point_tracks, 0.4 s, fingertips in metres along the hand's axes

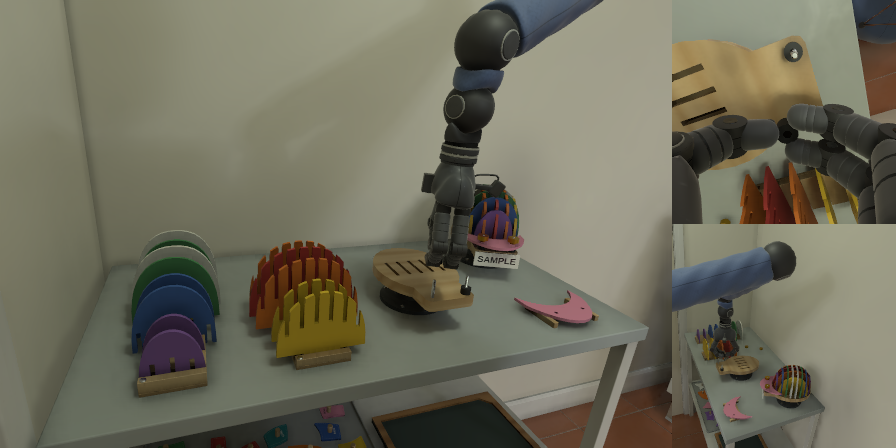R 180 65 726, -11 94 32, -8 32 -95, 5, tips 0 -16 158, 15 12 160, -15 12 160. Camera 1216, 5 -95 -32
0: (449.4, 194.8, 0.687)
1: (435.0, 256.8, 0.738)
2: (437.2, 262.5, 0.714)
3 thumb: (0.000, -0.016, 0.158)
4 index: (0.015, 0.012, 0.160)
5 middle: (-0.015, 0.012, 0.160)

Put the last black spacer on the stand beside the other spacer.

0: (446.8, 207.2, 0.670)
1: (430.7, 271.3, 0.715)
2: (436.8, 276.2, 0.697)
3 thumb: (0.000, -0.013, 0.157)
4 index: (0.015, 0.010, 0.159)
5 middle: (-0.015, 0.011, 0.159)
